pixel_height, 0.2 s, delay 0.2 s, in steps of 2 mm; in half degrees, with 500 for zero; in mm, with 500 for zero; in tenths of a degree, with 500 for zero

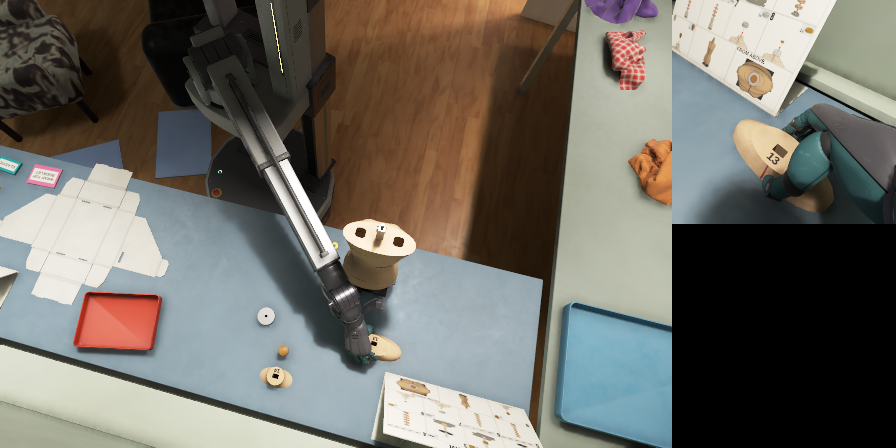R 115 1418 121, 39 92 -2, -1 -1 -100, 64, tips 15 8 122, 21 88 123, 4 87 123, -12 88 119, -28 86 105. Base. Camera 2178, 0 94 34, 100 0 0

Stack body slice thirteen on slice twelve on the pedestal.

R372344379501479501484t501526496i500484500m500489498r499494500l500497501 B500500500
